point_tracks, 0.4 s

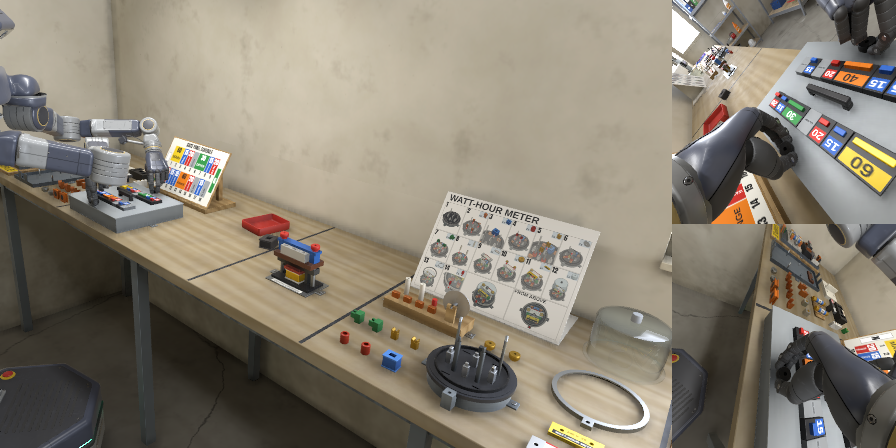R -831 -81 1720, -9 94 34, -48 -34 81, 15, tips 12 32 124, 24 59 124, 6 66 125, -9 40 60, -21 39 54. L -689 -131 1893, -9 93 35, -49 -35 80, 15, tips 20 -33 123, 24 -63 125, 5 -62 125, -10 -40 59, -21 -40 54. Base. Camera 658, 9 -94 -34
0: (89.8, 165.2, 1.679)
1: (93.0, 201.0, 1.706)
2: (92.1, 197.9, 1.734)
3: (0.012, 0.032, 0.124)
4: (0.024, 0.059, 0.124)
5: (0.006, 0.066, 0.125)
6: (-0.009, 0.040, 0.060)
7: (-0.021, 0.039, 0.054)
10: (151.2, 157.0, 1.852)
11: (151.5, 186.8, 1.907)
12: (153.2, 189.5, 1.879)
13: (0.020, -0.033, 0.123)
14: (0.024, -0.063, 0.125)
15: (0.005, -0.062, 0.125)
16: (-0.010, -0.040, 0.059)
17: (-0.021, -0.040, 0.054)
base: (0.000, 0.000, 0.000)

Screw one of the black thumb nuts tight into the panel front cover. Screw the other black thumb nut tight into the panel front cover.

0: (90.7, 165.1, 1.680)
1: (92.4, 200.1, 1.712)
2: (94.7, 198.4, 1.731)
3: (0.019, 0.060, 0.112)
4: (0.022, 0.047, 0.120)
5: (0.006, 0.048, 0.117)
6: (-0.010, 0.041, 0.058)
7: (-0.021, 0.040, 0.052)
10: (151.2, 157.0, 1.851)
11: (152.9, 187.3, 1.902)
12: (151.5, 188.9, 1.884)
13: (0.015, -0.059, 0.112)
14: (0.021, -0.046, 0.119)
15: (0.006, -0.049, 0.118)
16: (-0.010, -0.041, 0.057)
17: (-0.021, -0.041, 0.051)
base: (0.000, 0.000, 0.001)
